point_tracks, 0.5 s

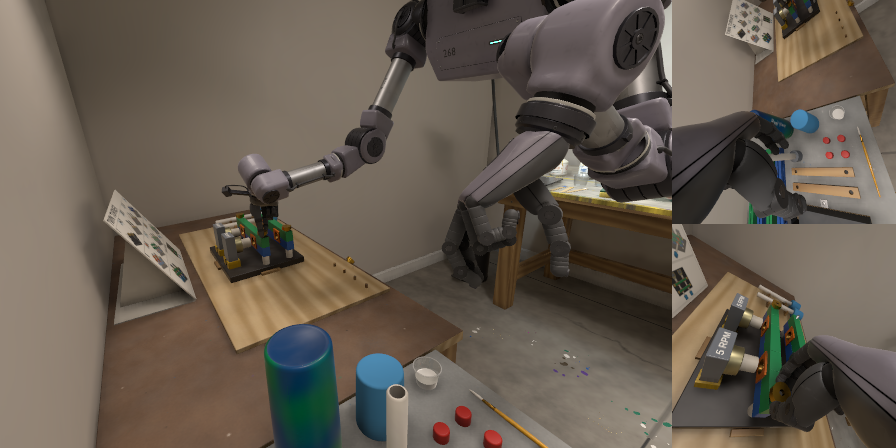R -225 21 982, 4 95 32, -13 -31 94, 22, tips 15 28 124, 22 65 126, 5 64 125, -12 43 56, -28 40 51. L 192 48 348, 21 98 -3, 85 -20 -49, 65, tips 15 -7 125, 24 -86 125, 5 -87 125, -11 -40 66, -27 -37 60. Base. Camera 466, -5 -95 -32
0: (256.1, 191.2, 0.944)
1: (260.3, 232.1, 0.962)
2: (261.5, 227.5, 1.002)
3: (0.015, 0.028, 0.124)
4: (0.022, 0.065, 0.126)
5: (0.005, 0.064, 0.125)
6: (-0.012, 0.043, 0.056)
7: (-0.028, 0.040, 0.051)
10: (487.8, 159.7, 0.352)
11: (559.6, 262.3, 0.328)
12: (471.4, 272.7, 0.369)
13: (0.015, -0.007, 0.125)
14: (0.024, -0.086, 0.125)
15: (0.005, -0.087, 0.125)
16: (-0.011, -0.040, 0.066)
17: (-0.027, -0.037, 0.060)
base: (0.000, 0.000, 0.000)

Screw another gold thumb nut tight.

0: (256.0, 191.4, 0.944)
1: (260.5, 232.5, 0.961)
2: (261.4, 227.4, 1.004)
3: (0.015, 0.025, 0.124)
4: (0.022, 0.068, 0.126)
5: (0.005, 0.067, 0.125)
6: (-0.012, 0.042, 0.056)
7: (-0.027, 0.039, 0.052)
10: (488.1, 159.8, 0.351)
11: (560.0, 262.6, 0.327)
12: (471.6, 272.9, 0.369)
13: (0.015, -0.007, 0.124)
14: (0.024, -0.086, 0.126)
15: (0.005, -0.088, 0.125)
16: (-0.011, -0.040, 0.065)
